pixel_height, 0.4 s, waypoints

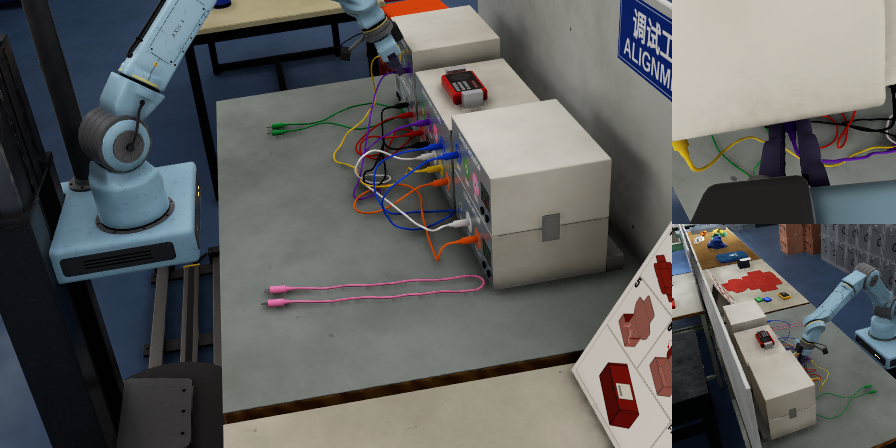R 59 720 1882, 38 92 5, 12 0 -99, 11. Base. Camera 889, -6 51 86, 99 11 0

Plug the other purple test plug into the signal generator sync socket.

R399066169500499498489 B500500500
